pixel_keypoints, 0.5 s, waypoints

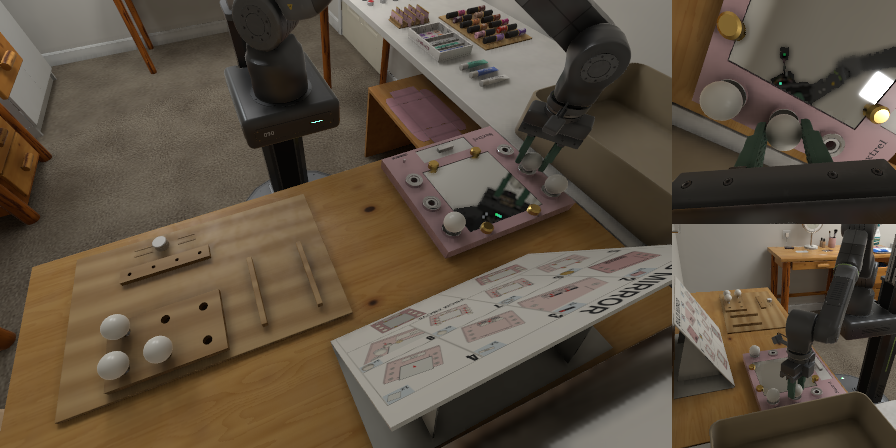R 431 -139 696, 3 59 81, -83 -44 35, 38. Base. Camera 553, -3 -59 -81

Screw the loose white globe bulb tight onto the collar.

R723334500694417493691394507 B500500500
